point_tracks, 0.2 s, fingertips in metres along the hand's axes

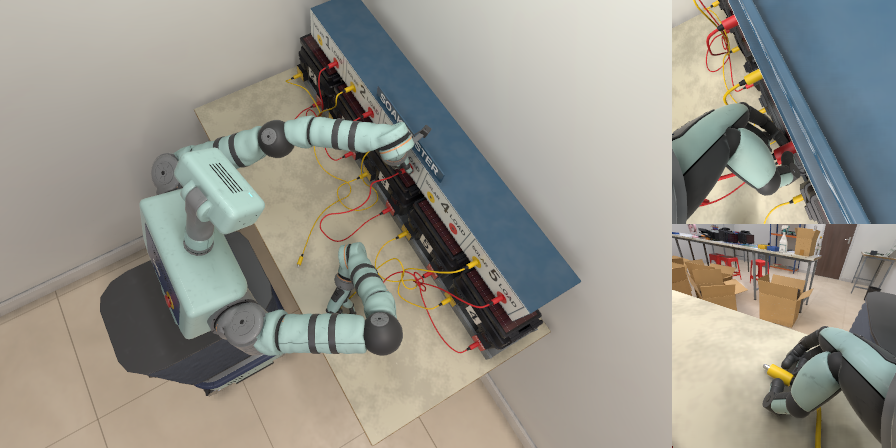R 25 280 1255, 31 78 54, -84 49 -22, 8, tips 15 24 90, 15 54 92, 5 37 62. L 187 -140 1168, 56 53 64, 50 40 -77, 2, tips 14 -30 90, 15 -50 93, 6 -37 52. Base. Camera 1265, 2 -38 -93
0: (330.4, 291.8, 1.190)
1: (348.0, 318.5, 1.258)
2: (339.6, 323.8, 1.252)
3 thumb: (0.015, 0.024, 0.090)
4 index: (0.015, 0.054, 0.092)
5 middle: (0.005, 0.037, 0.062)
10: (383.1, 141.0, 1.091)
11: (407.8, 171.5, 1.159)
12: (402.7, 169.0, 1.176)
13 thumb: (0.014, -0.030, 0.090)
14 index: (0.015, -0.050, 0.093)
15 middle: (0.006, -0.037, 0.052)
base: (0.000, 0.000, 0.000)

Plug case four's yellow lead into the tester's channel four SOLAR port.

0: (330.7, 292.3, 1.191)
1: (347.8, 319.2, 1.258)
2: (340.2, 324.0, 1.253)
3 thumb: (0.014, 0.024, 0.090)
4 index: (0.015, 0.049, 0.092)
5 middle: (0.005, 0.036, 0.062)
10: (382.1, 140.8, 1.088)
11: (407.1, 171.6, 1.155)
12: (401.5, 168.8, 1.174)
13 thumb: (0.013, -0.029, 0.089)
14 index: (0.015, -0.052, 0.093)
